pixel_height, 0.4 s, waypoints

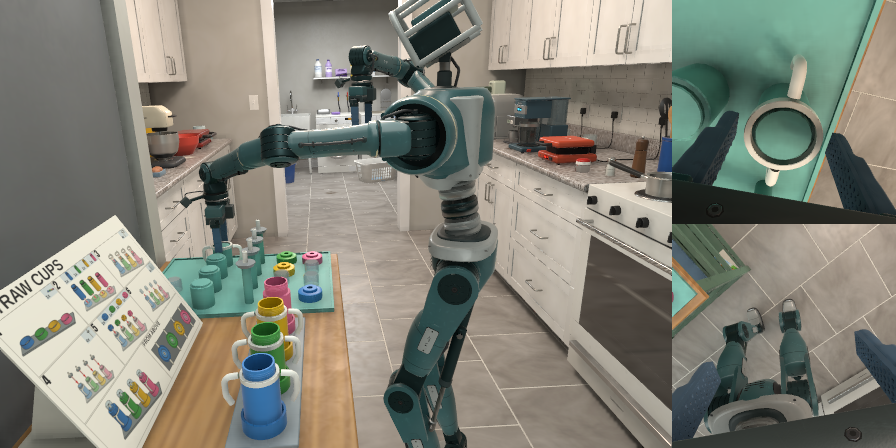R 79 151 1527, 0 100 0, 39 0 92, 110. L -348 448 1269, 0 100 0, -4 0 100, 72. Base. Camera 522, -1 30 95, 100 3 0

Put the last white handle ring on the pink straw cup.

R361124371 L221243072500500500500
